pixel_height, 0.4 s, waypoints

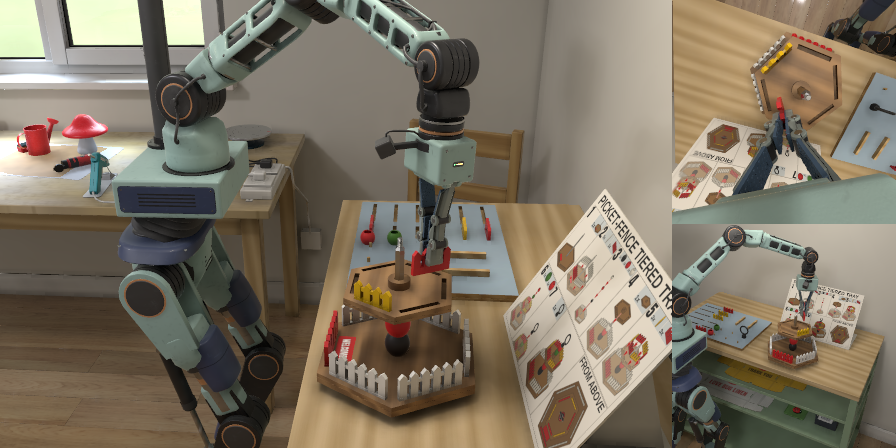R 137 468 936, -4 100 -2, -44 0 90, 6. Base. Camera 701, -1 41 91, 100 2 0

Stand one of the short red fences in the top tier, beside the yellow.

R421274212499509500494 B500500500
